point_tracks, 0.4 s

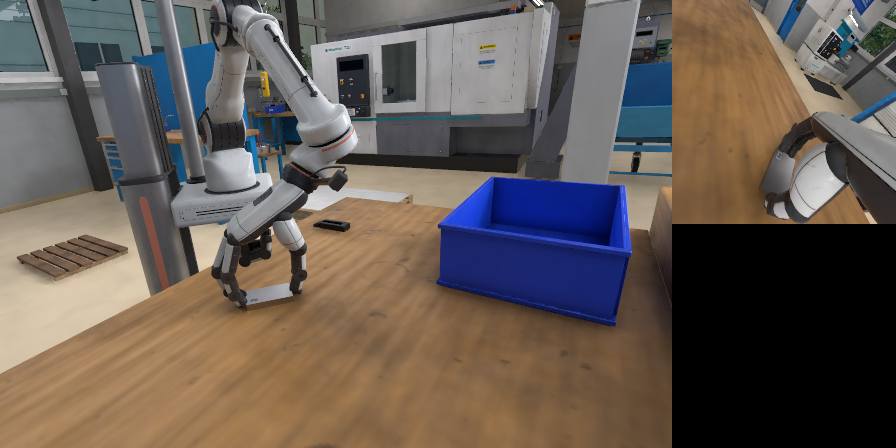R -120 116 657, 7 94 35, -97 15 -21, 74, tips 21 19 177, 34 114 178, 9 115 178, -14 57 89, -30 56 80. Camera 346, -7 -94 -34
0: (257.7, 225.2, 0.616)
1: (293.4, 283.6, 0.667)
2: (240.1, 293.5, 0.647)
3: (0.021, 0.019, 0.177)
4: (0.034, 0.114, 0.178)
5: (0.009, 0.115, 0.178)
6: (-0.014, 0.057, 0.089)
7: (-0.030, 0.056, 0.080)

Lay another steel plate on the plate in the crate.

0: (256.0, 212.8, 0.609)
1: (287.0, 273.8, 0.659)
2: (241.7, 281.3, 0.642)
3: (0.023, 0.053, 0.170)
4: (0.033, 0.099, 0.176)
5: (0.008, 0.099, 0.175)
6: (-0.014, 0.058, 0.084)
7: (-0.030, 0.058, 0.076)
